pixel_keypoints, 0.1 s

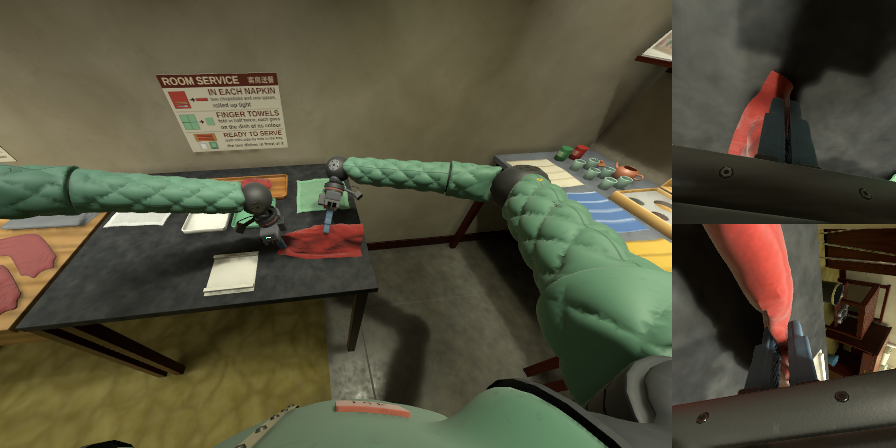R -32 18 751, -19 98 -5, 8 -3 -100, 9. L -182 69 764, 18 66 73, -12 -72 69, 2. Base. Head -7 46. Camera 1433, 1 -69 -72

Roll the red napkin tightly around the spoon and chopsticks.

R496455499489507493490506506 L432492500446523504446533494 B500500500 E500500
